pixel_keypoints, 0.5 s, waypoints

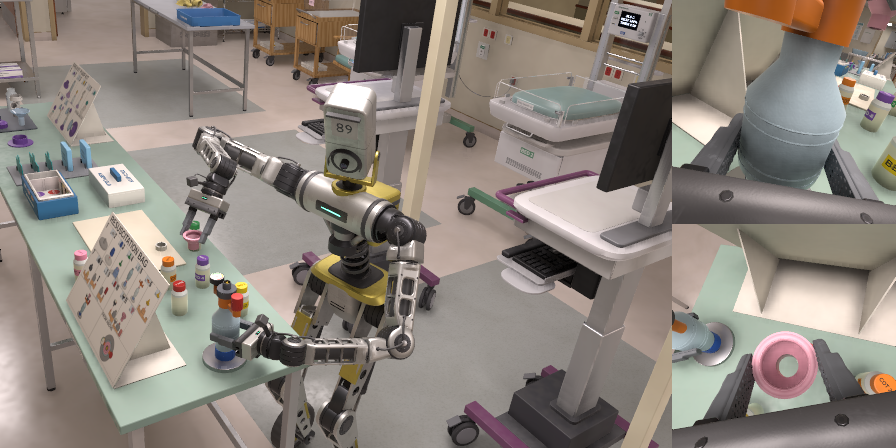R -396 32 1809, -38 92 -12, -87 -31 39, 56. L -294 276 1710, -90 -21 39, 45 -38 81, 70. Base. Camera 1159, 10 -88 -46

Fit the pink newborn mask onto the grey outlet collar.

R405468422410538424385533409 L426674500396643498378668502 B500500500
